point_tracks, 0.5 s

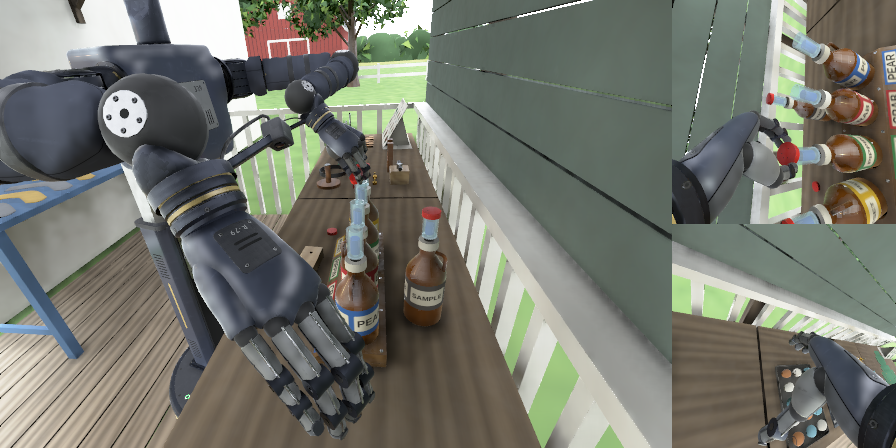R -37 116 283, 6 87 48, 76 27 -59, 96, tips 15 -26 115, 21 120 115, 4 120 116, -13 121 113, -28 116 93. L 48 -120 764, 43 64 64, -55 -37 75, 30, tips 16 -24 124, 24 -69 125, 6 -70 125, -10 -43 56, -22 -42 51. Base. Camera 583, -6 -87 -48
0: (273.4, 239.0, 0.225)
1: (255.6, 321.9, 0.317)
2: (344.0, 388.6, 0.248)
3: (0.015, -0.026, 0.115)
4: (0.021, 0.120, 0.115)
5: (0.004, 0.120, 0.116)
6: (-0.013, 0.121, 0.113)
7: (-0.028, 0.116, 0.093)
10: (333.5, 133.8, 0.688)
11: (348.7, 171.5, 0.783)
12: (360.9, 176.7, 0.746)
13: (0.016, -0.024, 0.124)
14: (0.024, -0.069, 0.125)
15: (0.006, -0.070, 0.125)
16: (-0.010, -0.043, 0.056)
17: (-0.022, -0.042, 0.051)
base: (0.000, 0.000, 0.000)

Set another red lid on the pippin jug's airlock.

0: (273.7, 239.0, 0.225)
1: (255.8, 321.9, 0.317)
2: (344.3, 388.6, 0.249)
7: (-0.028, 0.117, 0.093)
10: (338.4, 133.4, 0.695)
11: (353.2, 172.8, 0.783)
12: (361.9, 176.5, 0.757)
13: (0.019, -0.049, 0.117)
14: (0.022, -0.055, 0.121)
15: (0.006, -0.058, 0.121)
16: (-0.011, -0.042, 0.056)
